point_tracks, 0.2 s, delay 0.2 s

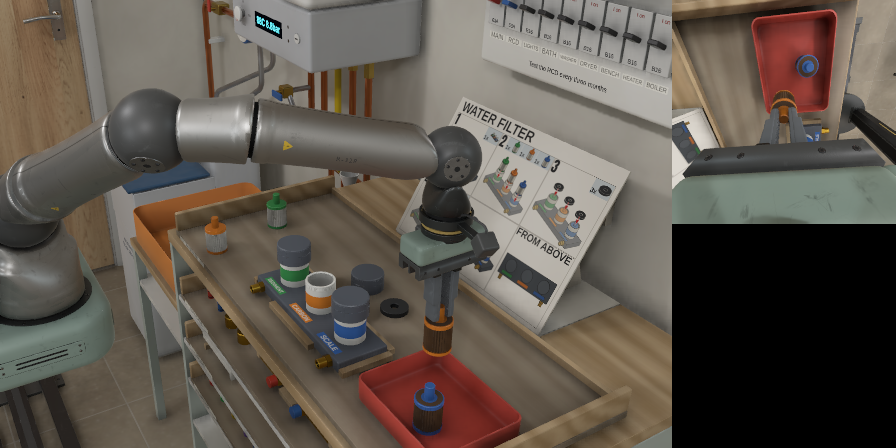R 142 115 1040, 0 88 47, -86 24 -44, 13. Camera 752, 0 -88 -47
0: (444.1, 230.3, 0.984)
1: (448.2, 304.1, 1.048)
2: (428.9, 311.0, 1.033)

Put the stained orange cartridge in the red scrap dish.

0: (443.0, 243.2, 0.994)
1: (443.3, 316.9, 1.055)
2: (431.7, 321.1, 1.046)
